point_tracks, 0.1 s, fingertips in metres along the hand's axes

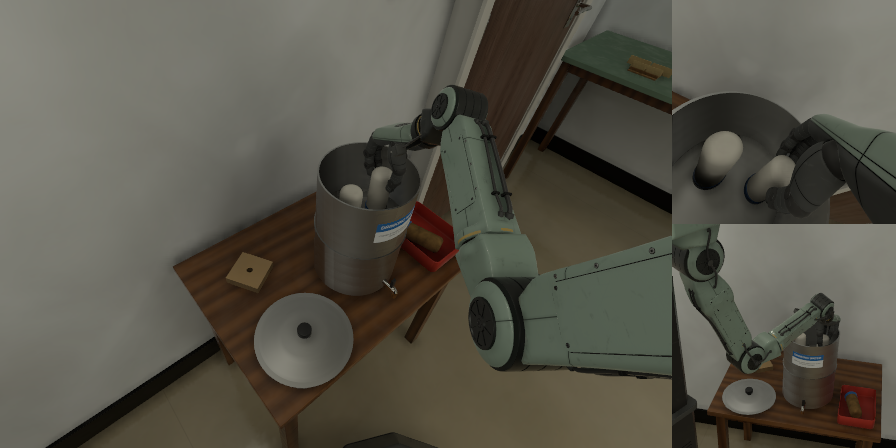R 107 -108 809, -7 66 75, -47 -68 56, 45, tips 21 24 149, 32 88 150, 8 87 150, -13 52 68. Base. Camera 1434, 7 -66 -74
0: (392.5, 130.2, 0.719)
1: (390.0, 184.2, 0.791)
2: (374.7, 166.9, 0.827)
3 thumb: (0.021, 0.024, 0.149)
4 index: (0.032, 0.088, 0.150)
5 middle: (0.008, 0.087, 0.150)
6 ring: (-0.013, 0.052, 0.068)
base: (0.000, 0.000, 0.000)

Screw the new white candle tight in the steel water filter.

0: (392.4, 130.2, 0.720)
1: (393.0, 183.8, 0.793)
2: (371.7, 167.2, 0.826)
3 thumb: (0.020, 0.020, 0.149)
4 index: (0.031, 0.092, 0.150)
5 middle: (0.008, 0.092, 0.150)
6 ring: (-0.013, 0.052, 0.069)
